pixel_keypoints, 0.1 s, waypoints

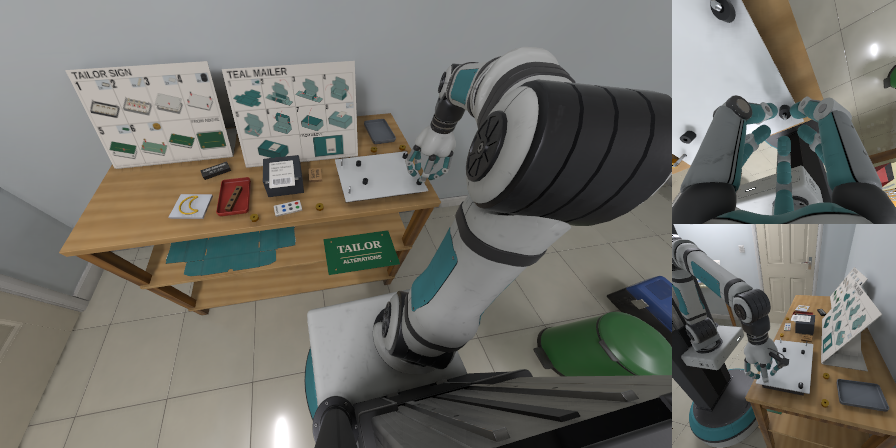R 271 -162 696, 0 57 82, 32 78 -54, 37, tips 0 -26 146, 25 -8 147, 15 22 147, -15 21 147, -25 -8 147. Base. Head -11 55. Camera 1363, 0 -57 -82

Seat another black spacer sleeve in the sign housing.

R600366489581409495591429487t500500500i501500500m500500500r500500500l500500499 B500499500 E502500
